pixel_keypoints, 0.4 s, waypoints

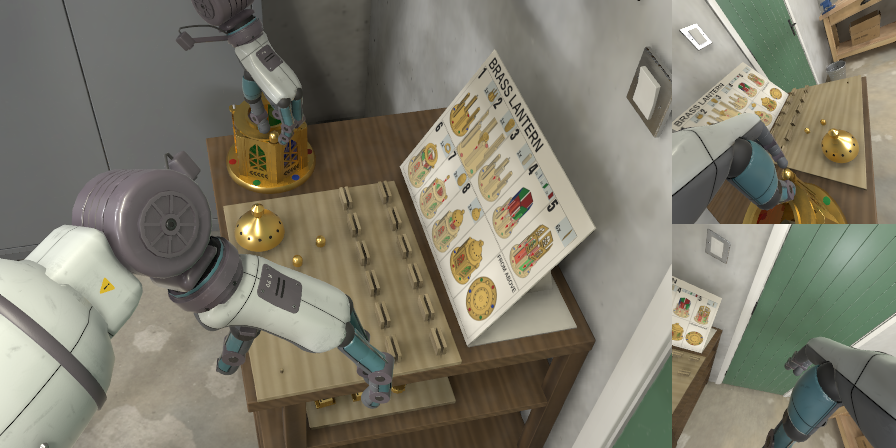R -35 142 779, -2 66 75, 99 11 -7, 119, tips 21 -14 152, 30 130 154, 6 130 155. L -110 -168 1426, -2 66 75, -81 -45 37, 11, tips 21 -35 154, 23 -80 155, 9 -54 92. Base. Camera 1109, 2 -66 -75

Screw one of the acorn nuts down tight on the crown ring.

R462607500394702500534729500t500500500m500500500 L434279499431356498444362502t500499500i500500500m500500501 B500500500
